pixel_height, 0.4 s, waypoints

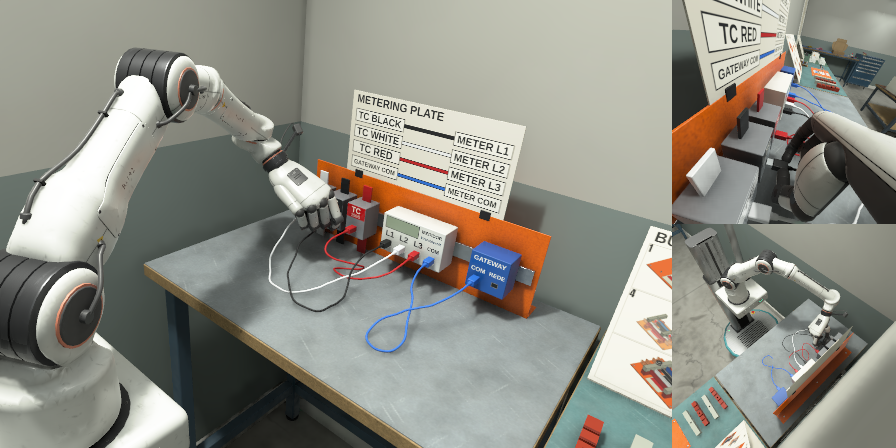R 12 523 1109, 29 92 26, 70 -2 -72, 2, tips 24 51 154, 25 82 157, 9 64 88, -14 61 79, -31 60 72. Base. Camera 596, 3 42 91, 100 -8 0

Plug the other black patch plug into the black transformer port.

R324227071500500500498t503511495i502488494m500500500r500501500l500500500 B500500500
